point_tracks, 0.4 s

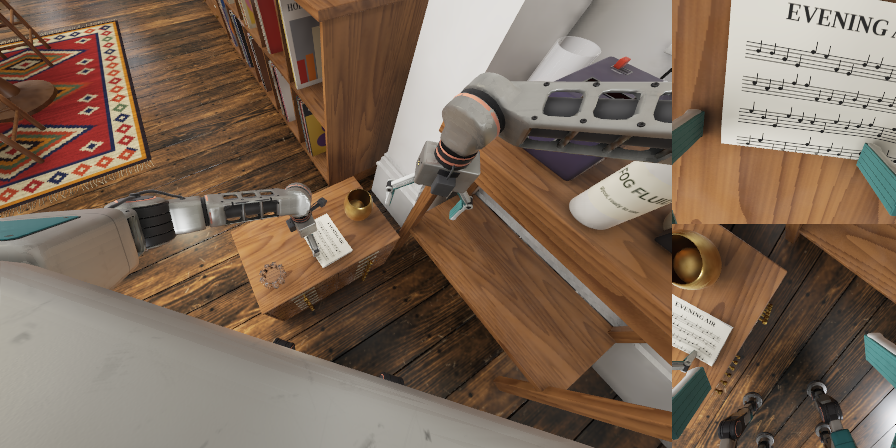R 207 -38 557, 0 46 89, 96 24 -12, 144. L -110 54 866, 0 47 88, 48 77 -41, 144. Camera 1122, 0 -46 -89
0: (438.0, 176.3, 0.450)
1: (385.7, 200.2, 0.567)
2: (452.3, 215.3, 0.546)
10: (302.5, 222.5, 0.760)
11: (316.1, 254.6, 0.833)
12: (297.8, 220.7, 0.900)

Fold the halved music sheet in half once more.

0: (438.0, 176.1, 0.450)
1: (385.6, 200.0, 0.567)
2: (452.3, 215.1, 0.547)
10: (301.7, 219.8, 0.741)
11: (315.6, 252.8, 0.815)
12: (297.0, 218.3, 0.881)
